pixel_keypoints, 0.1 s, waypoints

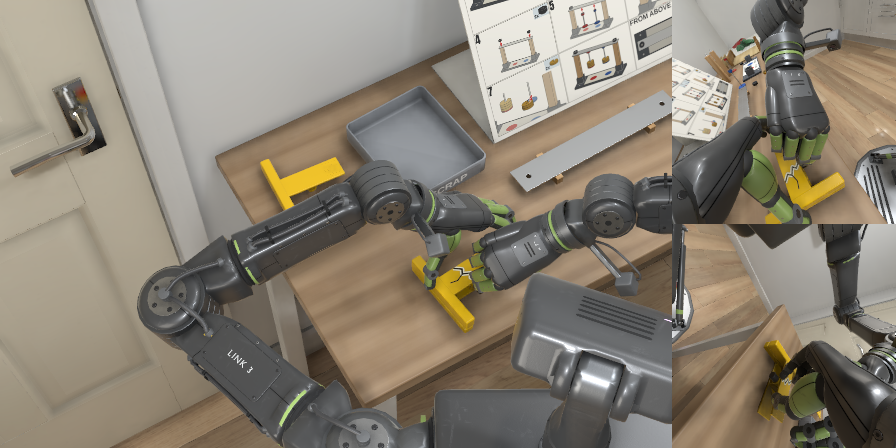R 220 73 1487, -25 18 95, -84 45 -31, 12, tips 14 27 124, 15 66 125, 6 44 74, -10 40 66, -21 39 60. L 192 53 1477, 20 68 71, -87 46 -20, 96, tips 15 23 117, 21 -117 117, 4 -117 119, -13 -118 115, -28 -114 95. Base. Camera 2139, -6 -55 -84

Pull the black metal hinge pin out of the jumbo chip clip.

R684555505660566505640584504t501500500i500500500m500500501r500500500l500500500 L625466500600584500668525500t500500500i500500500m500500500r500500500l500500499 B500500500
